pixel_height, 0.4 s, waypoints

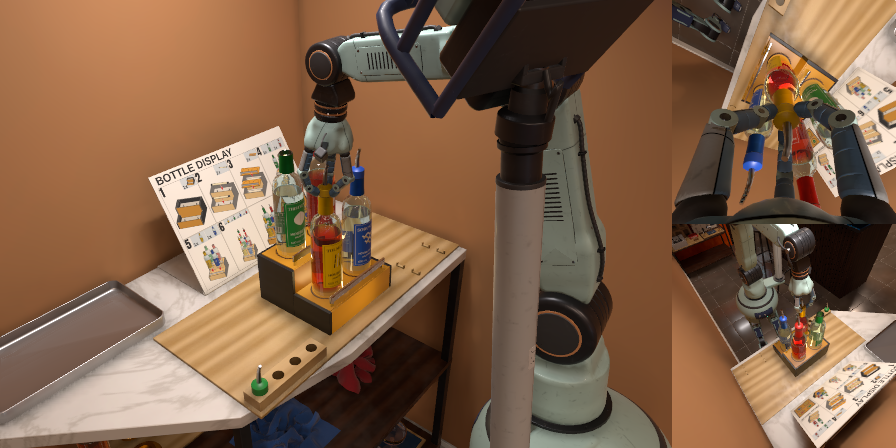R -24 490 968, -7 100 5, -78 -8 62, 23, tips 0 -17 144, 18 11 146, -18 12 146. Base. Camera 806, 0 51 86, 100 1 0

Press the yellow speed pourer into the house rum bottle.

R325189312499500499501t500528482i461477467m538476467 B500500500
